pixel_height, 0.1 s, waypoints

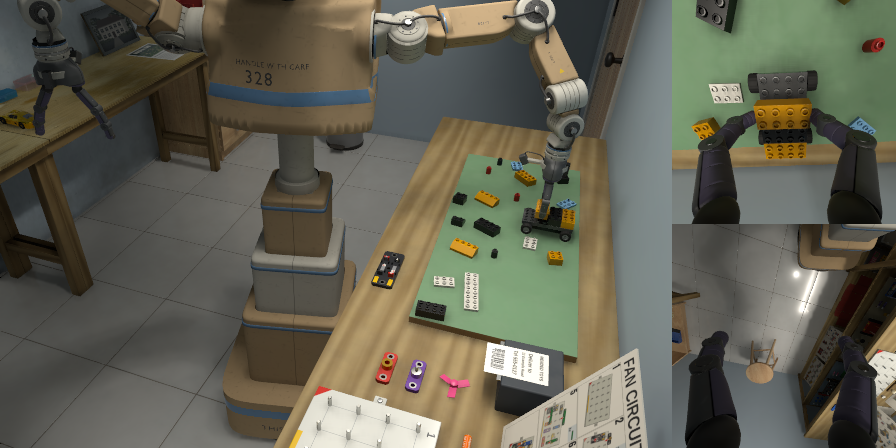R -523 488 1038, 0 100 0, 99 0 -12, 126, tips 0 -74 146, 0 74 147. L 547 805 1252, -1 100 0, 36 1 93, 56, tips 0 36 145, 0 -37 146. Base. Camera 892, 0 57 82, 100 0 0

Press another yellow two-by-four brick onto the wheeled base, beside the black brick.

R074130404500500500500 L542207080500500500485t500467489i500548480 B500500500
